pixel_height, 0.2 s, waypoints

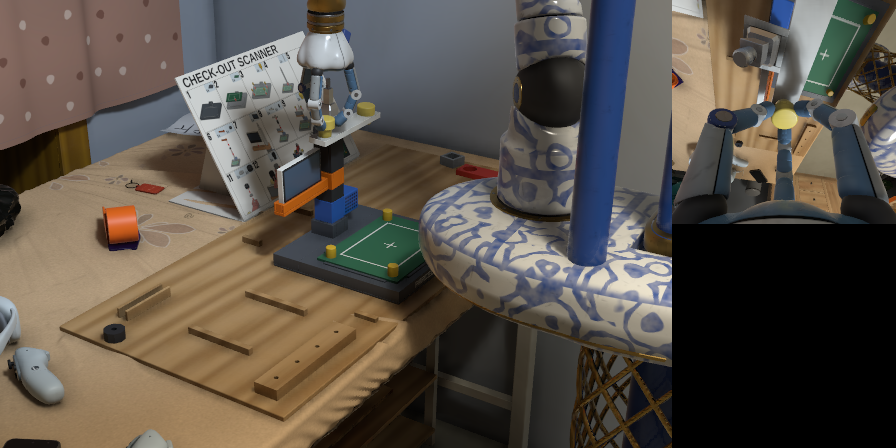R -22 556 1624, -2 100 -1, 65 1 -76, 25, tips 0 -20 146, 18 11 146, -17 11 147. Base. Camera 829, 0 42 91, 100 1 0

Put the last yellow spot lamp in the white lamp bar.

R324120268501500499484t500508497i488494495m512494495 B500500500
